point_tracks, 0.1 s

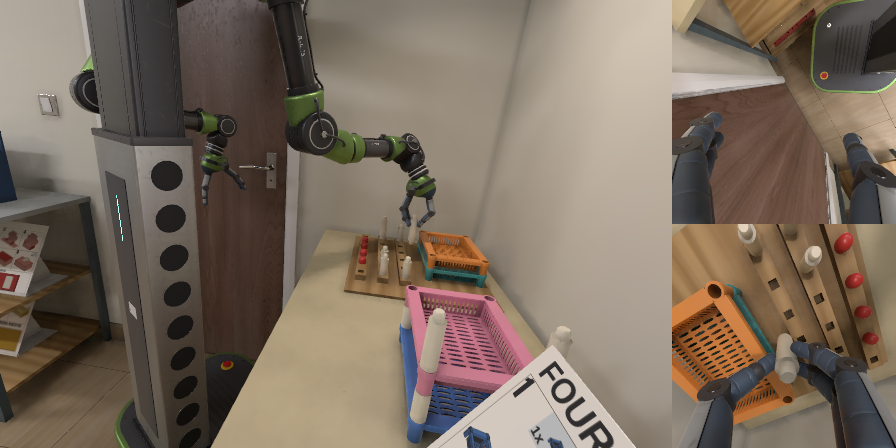R 256 -6 1005, -8 94 32, -86 -23 45, 12, tips 0 -14 144, 12 15 146, -12 14 146. L -404 -111 1125, 13 86 49, -70 43 -56, 126, tips 0 75 145, 12 -74 147, -12 -74 147. Base. Camera 437, 8 -95 -31
0: (420.3, 184.6, 0.967)
1: (418.9, 222.2, 0.998)
2: (409.4, 220.0, 1.012)
3: (0.000, -0.014, 0.144)
4: (0.012, 0.015, 0.146)
5: (-0.012, 0.014, 0.146)
10: (212.6, 160.6, 1.066)
11: (204.5, 200.3, 1.083)
12: (241.1, 185.1, 1.166)
13: (0.000, 0.075, 0.145)
14: (0.012, -0.074, 0.147)
15: (-0.012, -0.074, 0.147)
base: (0.000, 0.000, 0.000)

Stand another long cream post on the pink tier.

0: (429.4, 183.0, 0.900)
1: (425.7, 223.0, 0.932)
2: (419.1, 221.4, 0.942)
3: (0.000, 0.003, 0.136)
4: (0.012, -0.001, 0.139)
5: (-0.012, -0.001, 0.140)
10: (212.7, 160.6, 1.066)
11: (204.6, 200.3, 1.084)
12: (241.1, 185.1, 1.166)
